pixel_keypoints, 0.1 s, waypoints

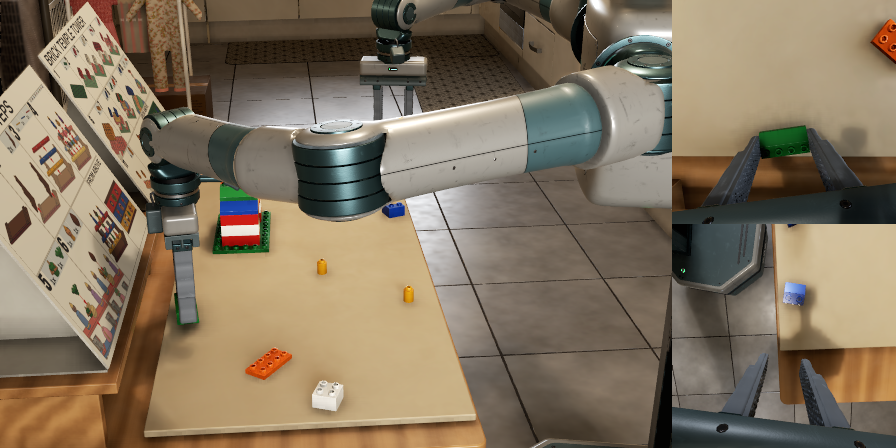R 115 -170 1915, 2 91 41, -99 -4 12, 43. L -221 116 1402, 1 91 41, 21 40 -89, 62. Base. Camera 711, -2 -91 -41

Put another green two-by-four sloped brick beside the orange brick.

R556287500 L345483502353610507350579497 B500501500
